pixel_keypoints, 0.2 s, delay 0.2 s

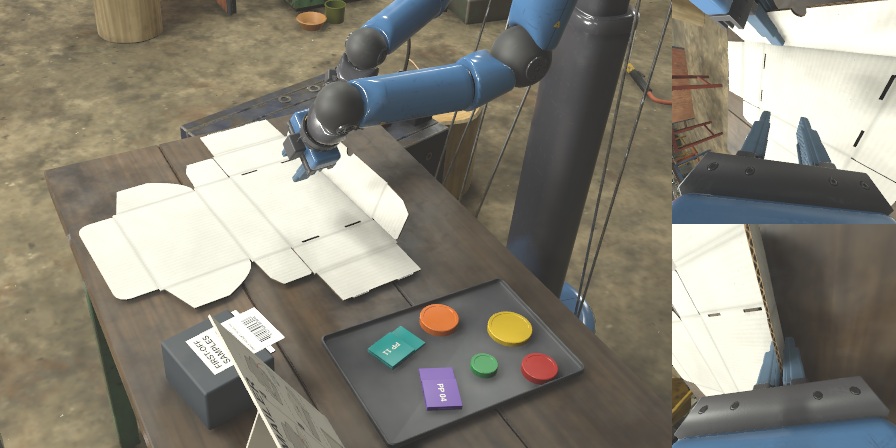R -23 -133 1589, -35 84 41, 79 3 61, 7. L -69 -106 1423, -33 31 89, 39 91 -17, 38. Base. Camera 904, 3 -79 -62

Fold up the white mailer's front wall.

R486287533464371531472371528 L490423454469482461449411452 B500500500
